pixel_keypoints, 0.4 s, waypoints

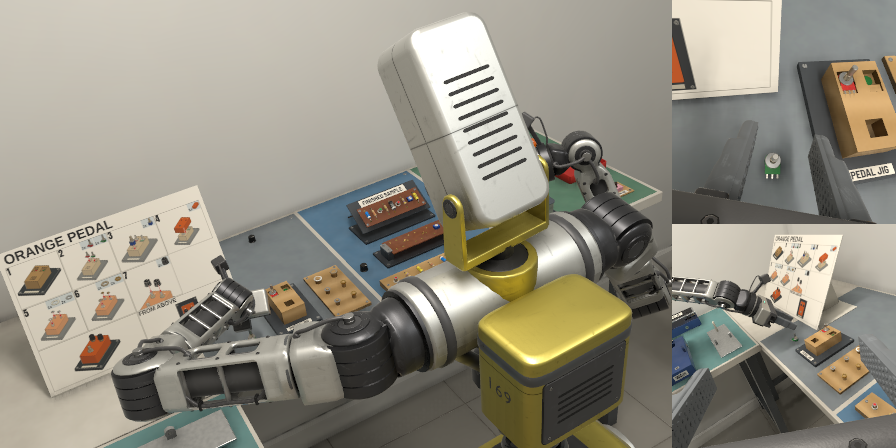R 235 -67 1317, -93 29 21, 3 -52 86, 110. L -183 180 1471, 0 23 97, 98 -19 5, 40. Base. Camera 982, -14 -84 -53

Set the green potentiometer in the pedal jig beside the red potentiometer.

L404638513422644511402651512
